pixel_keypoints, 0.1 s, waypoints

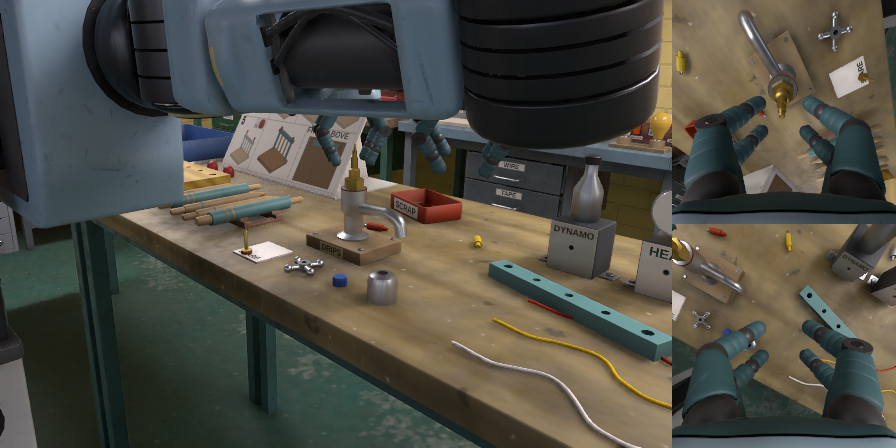R 152 -80 683, 12 76 64, 95 10 -29, 37, tips 18 -26 131, 19 27 131, -19 26 131, -19 -26 131. L 23 -108 894, -1 95 30, -98 5 -20, 37, tips 19 27 131, 19 -27 131, -19 -27 131, -19 27 131. Base. Camera 1174, 1 -95 -30

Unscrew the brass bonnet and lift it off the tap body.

R630258500605397499649401501t500499500i500500500m500500500r500500500 L515295508498412508530410508t500500500i500500500m500500500r500500500 B500500500
